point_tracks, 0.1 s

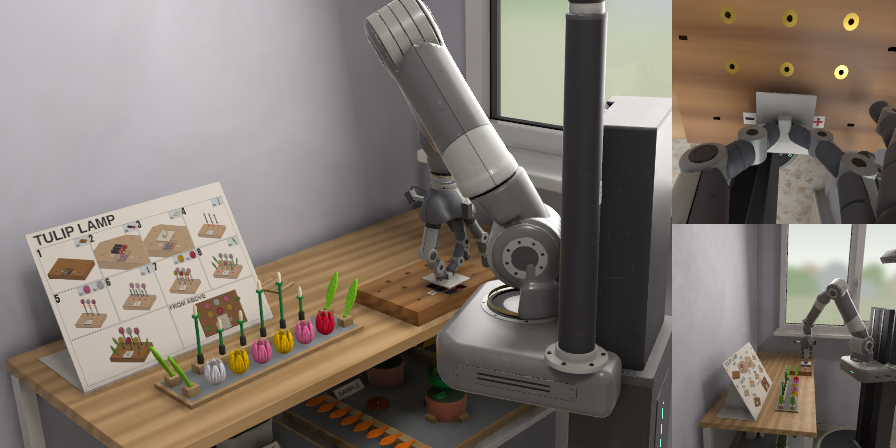R 226 90 1928, 5 94 32, 74 -25 62, 8, tips 0 -17 175, 30 94 176, 0 15 177, -30 94 176. Base. Camera 1608, -6 -94 -33
0: (444.5, 211.2, 1.889)
1: (440.4, 268.6, 1.919)
2: (449.5, 264.8, 1.937)
3: (0.000, -0.017, 0.175)
4: (0.030, 0.094, 0.176)
5: (0.000, 0.015, 0.177)
6: (-0.030, 0.094, 0.176)
base: (0.000, 0.000, 0.000)

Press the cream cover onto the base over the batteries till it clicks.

0: (444.4, 210.8, 1.889)
1: (441.6, 267.6, 1.922)
2: (448.1, 264.9, 1.934)
3: (0.000, -0.003, 0.170)
5: (0.000, -0.005, 0.169)
base: (0.000, 0.000, -0.001)
